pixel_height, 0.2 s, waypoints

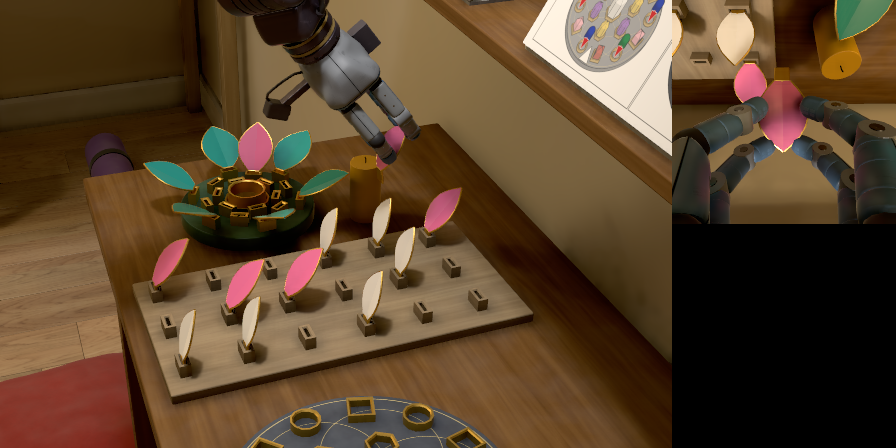R 63 540 1074, 54 81 22, -37 -1 93, 25, tips 19 -20 146, 18 21 147, -18 14 146, -18 -16 146. Base. Camera 678, 0 52 85, 100 0 0

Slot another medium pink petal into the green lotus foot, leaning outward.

R344119138497504505486t500505498i500493498m500497499r500503499
